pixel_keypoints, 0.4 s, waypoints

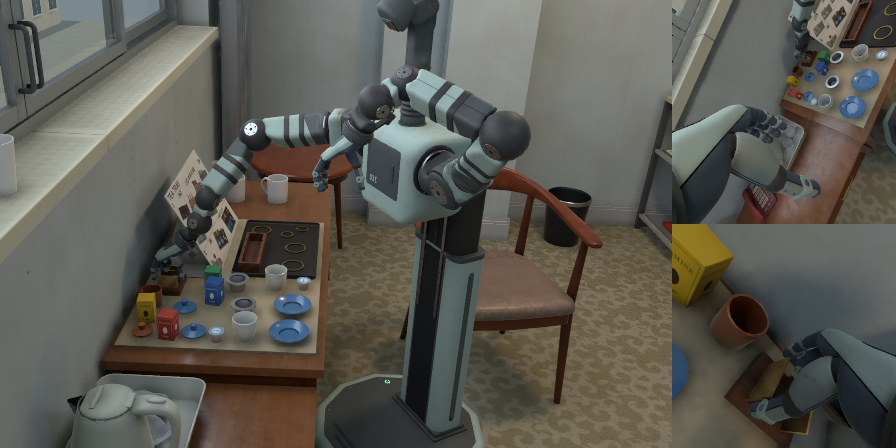R -487 155 1990, -4 90 43, -100 -4 -1, 46, tips 12 0 104, 12 79 105, 5 37 62, -9 34 56. L 13 -83 1452, 12 92 36, 93 3 -38, 70, tips 13 2 105, 17 -81 105, 3 -81 105, -11 -81 102. Base. Camera 1678, 4 -91 -42

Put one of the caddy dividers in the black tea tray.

R330523500342579500323578500t500505500i500494500m500500500r500500500 L498358500527440499485440501t500501500i500500500m500500500r500500500 B500500500
